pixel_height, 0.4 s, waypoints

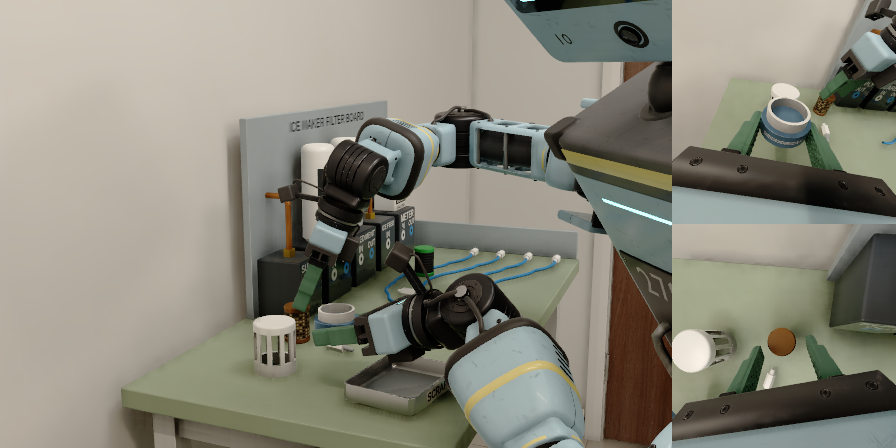R -53 342 1158, -39 92 4, 9 0 100, 57. L -2 334 974, -77 28 58, 60 -1 80, 57. Base. Camera 412, 0 20 98, 100 1 0

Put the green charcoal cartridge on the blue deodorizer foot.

R335257113500519500500 L338329078500500500490 B500500500
